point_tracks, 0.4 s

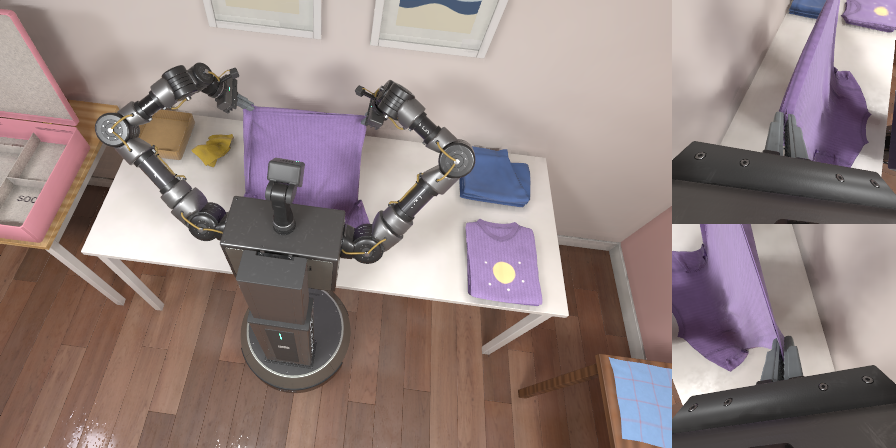R 100 -357 1466, -34 12 93, 22 -95 21, 4. L -300 -410 1479, 63 21 75, 5 95 -31, 4. Base. Camera 2344, 4 -48 -88
0: (379.3, 106.3, 1.354)
1: (363.3, 122.5, 1.463)
2: (364.7, 116.3, 1.468)
10: (220.3, 89.7, 1.389)
11: (248.8, 108.1, 1.475)
12: (248.9, 102.1, 1.483)
base: (0.000, 0.000, 0.000)

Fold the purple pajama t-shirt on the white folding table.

0: (379.1, 105.9, 1.352)
1: (363.1, 122.4, 1.461)
2: (364.6, 115.9, 1.467)
10: (220.0, 89.5, 1.389)
11: (248.5, 107.6, 1.475)
12: (248.7, 102.6, 1.482)
